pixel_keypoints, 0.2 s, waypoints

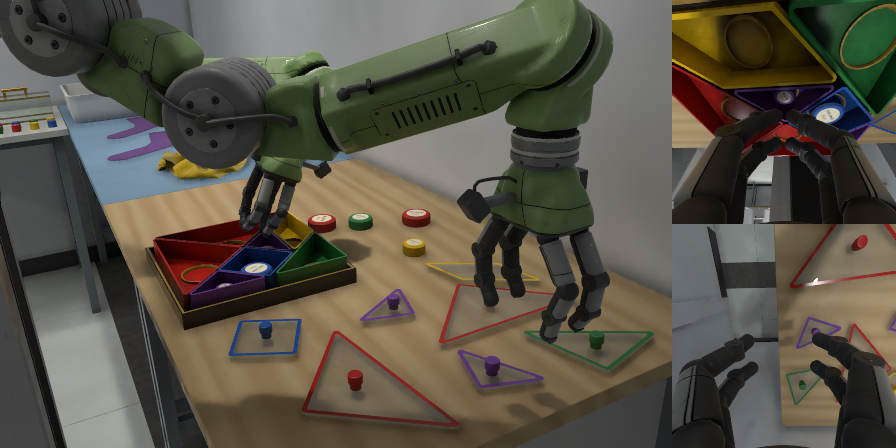R 198 82 612, 5 93 36, -45 -30 84, 64, tips 18 -40 147, 18 40 147, -18 40 147, -18 -40 147. L -133 1 1019, -37 91 18, 36 32 -88, 3, tips 18 10 147, 18 -10 147, -18 -10 146, -18 10 146. Base. Camera 444, -5 -93 -36

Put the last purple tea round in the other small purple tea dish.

R702451500728649497663594503t500499500i500500500m500500500r500500500 L447415508424516509421511504t500500500i500500500m500500500r500499500 B500500500
